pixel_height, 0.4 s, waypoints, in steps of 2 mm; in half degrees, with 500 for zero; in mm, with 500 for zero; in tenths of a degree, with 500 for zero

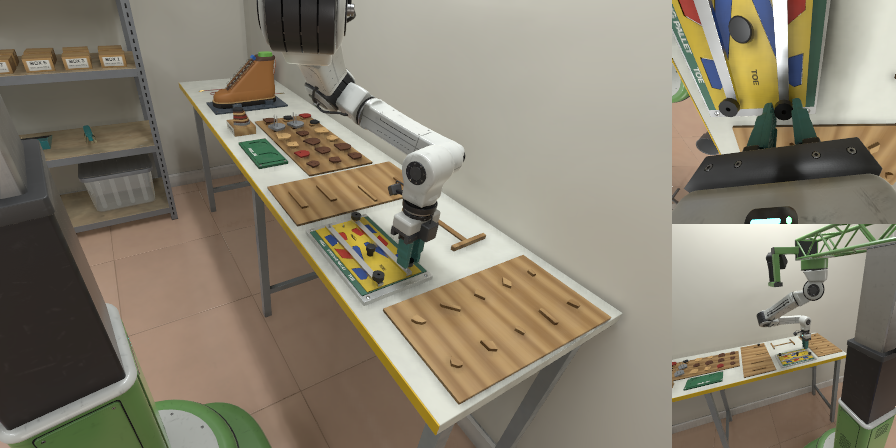R 190 540 659, 0 100 0, 79 0 61, 25. Base. Camera 1450, 3 57 82, 100 -5 0

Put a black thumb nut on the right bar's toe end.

R407260451500527500475 B500500500
